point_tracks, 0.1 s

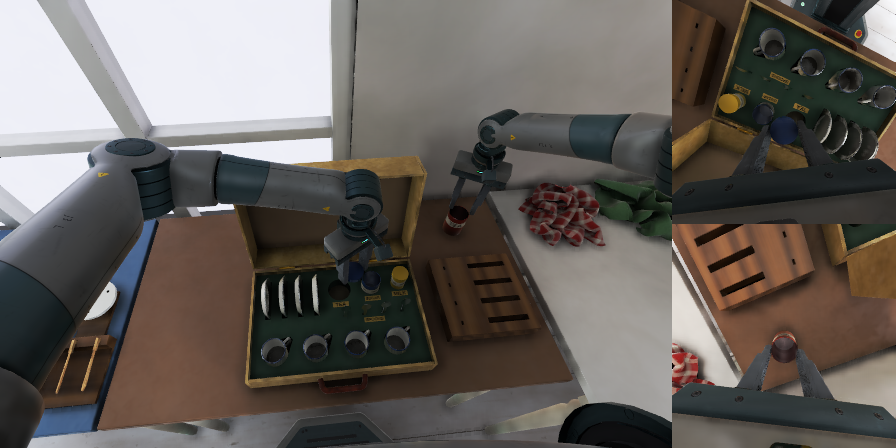R 358 -50 902, 0 60 80, -91 -33 25, 46. L 41 109 747, 0 61 79, -80 48 -37, 49. Base. Head -5 53. Camera 802, 0 -60 -80
0: (476.9, 174.5, 0.807)
1: (473.9, 209.1, 0.894)
2: (450.2, 201.6, 0.911)
10: (355.1, 240.7, 0.652)
11: (340.7, 277.8, 0.734)
12: (363.7, 261.9, 0.760)
base: (0.000, 0.000, 0.000)
head: (-0.092, 0.920)

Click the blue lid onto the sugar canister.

0: (476.9, 174.5, 0.807)
1: (473.9, 209.1, 0.894)
2: (450.2, 201.7, 0.911)
10: (376.6, 239.6, 0.663)
11: (361.8, 274.4, 0.749)
12: (381.1, 261.7, 0.769)
